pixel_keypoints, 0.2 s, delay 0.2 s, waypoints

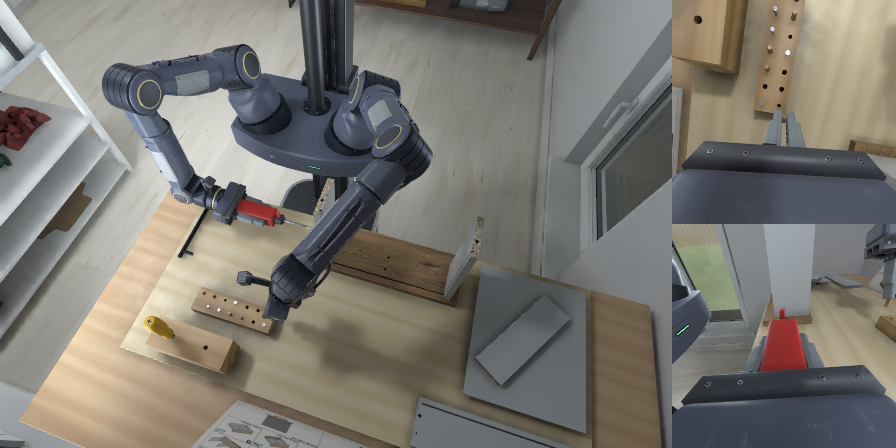R -200 -25 1078, 94 33 -1, -30 81 -50, 42. L -148 192 927, -31 42 85, 22 -84 49, 6. Base. Camera 988, -2 -51 -86

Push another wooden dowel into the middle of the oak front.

R386463499430474497424497502 L492568529478588522476600526 B500500500
